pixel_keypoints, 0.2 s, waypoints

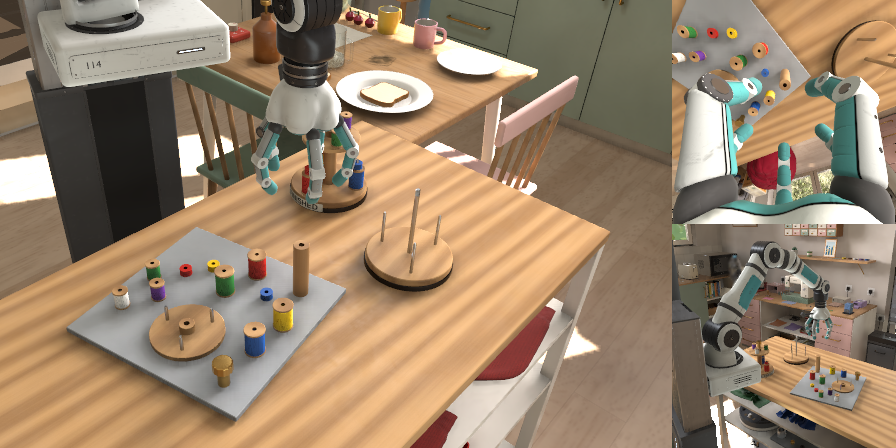R -49 -71 965, -5 81 59, 80 38 -45, 88, tips 0 -53 147, 49 -16 146, 30 41 147, -30 41 147, -49 -16 146. Base. Camera 754, 5 -81 -59

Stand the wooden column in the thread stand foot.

R471333510441422512498464507t500500500i502499500m501501500r499501500l498499500 B500500500
